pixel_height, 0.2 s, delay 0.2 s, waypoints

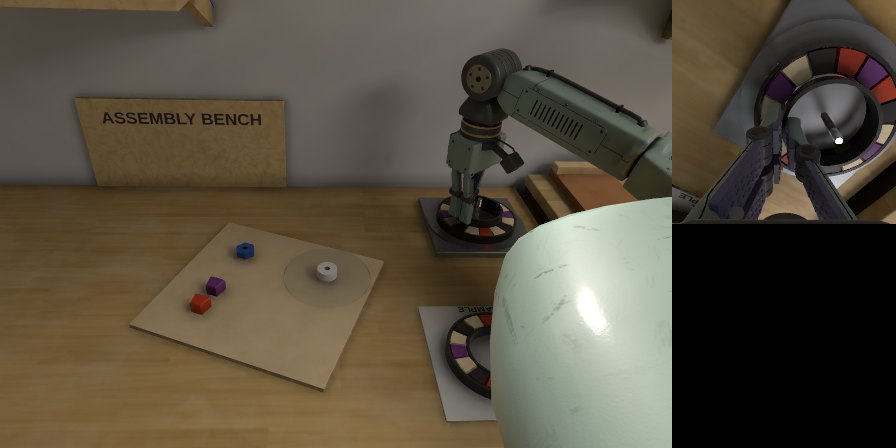R 245 485 759, 0 100 0, 80 0 60, 3. Base. Camera 543, 2 57 82, 100 -3 0

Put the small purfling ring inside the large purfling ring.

R462211052500502501497 B500499500
